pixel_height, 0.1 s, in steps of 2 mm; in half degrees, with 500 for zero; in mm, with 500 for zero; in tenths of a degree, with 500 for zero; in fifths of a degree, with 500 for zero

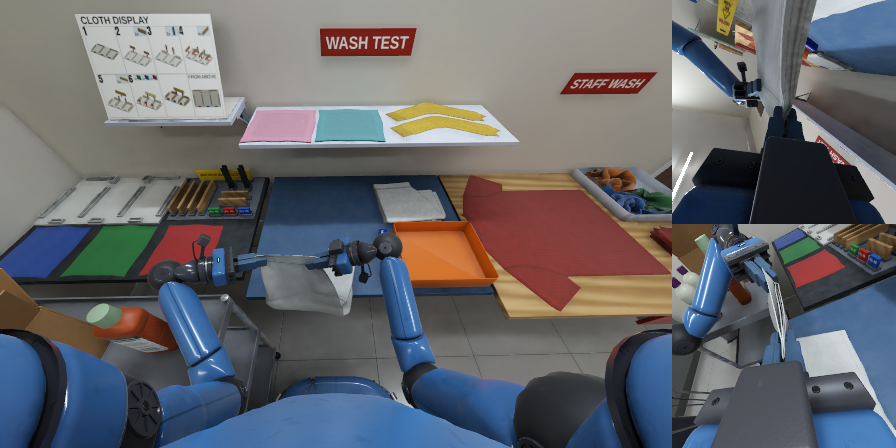R -72 567 332, -91 40 3, 11 17 98, 9. L -210 553 333, 91 23 34, -38 15 91, 7. Base. Head 0 50. Camera 1578, 0 76 64, 100 0 0

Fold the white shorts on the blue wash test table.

R312260497487503501497 L264257504487499499499 B500500500
